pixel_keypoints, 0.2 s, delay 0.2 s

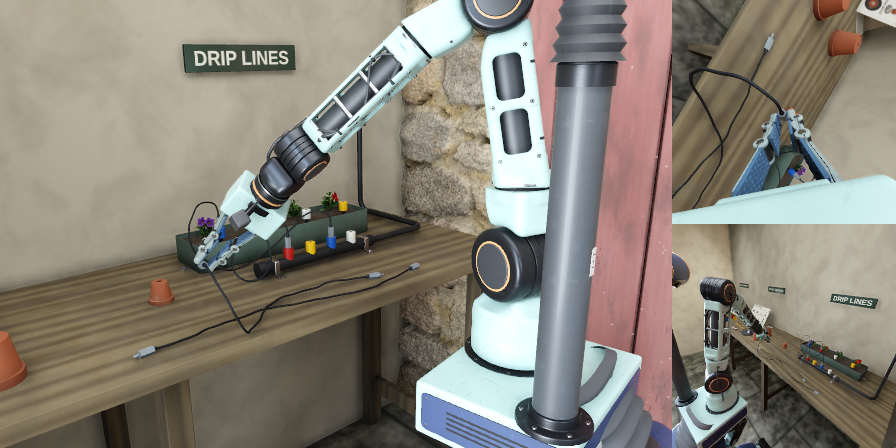R -228 59 1002, -63 60 50, -77 -55 -32, 13. Base. Camera 471, -2 -96 -27

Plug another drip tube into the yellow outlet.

R428472540398536538391524550 B500500500
